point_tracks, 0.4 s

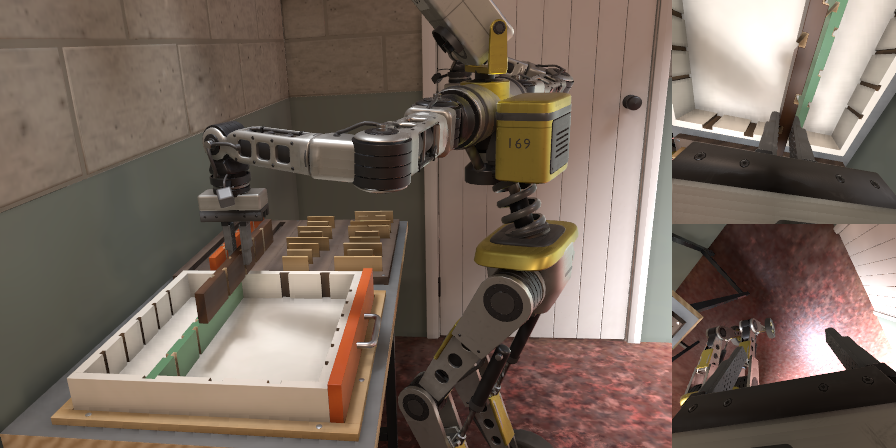R 368 -299 1705, 6 95 30, 58 -28 77, 110. L -171 59 1023, 7 95 30, -98 1 18, 15. Base. Camera 455, -6 -95 -30
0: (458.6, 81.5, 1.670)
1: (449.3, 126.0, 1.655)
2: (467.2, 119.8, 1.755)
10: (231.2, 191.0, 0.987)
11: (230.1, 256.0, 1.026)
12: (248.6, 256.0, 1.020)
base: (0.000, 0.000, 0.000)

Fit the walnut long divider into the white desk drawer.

0: (458.7, 81.5, 1.670)
1: (449.4, 126.0, 1.655)
2: (467.3, 119.8, 1.755)
10: (240.9, 205.3, 0.902)
11: (243.4, 275.7, 0.939)
12: (255.4, 275.7, 0.936)
